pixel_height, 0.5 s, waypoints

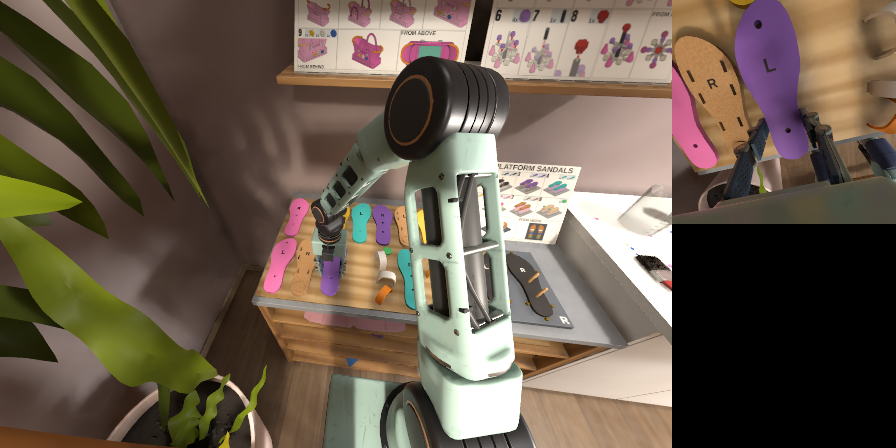R -17 654 419, 0 100 1, 99 0 -12, 55. Base. Camera 715, 0 72 70, 100 0 0

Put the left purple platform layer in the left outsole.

R377264115500500500490 B500500500
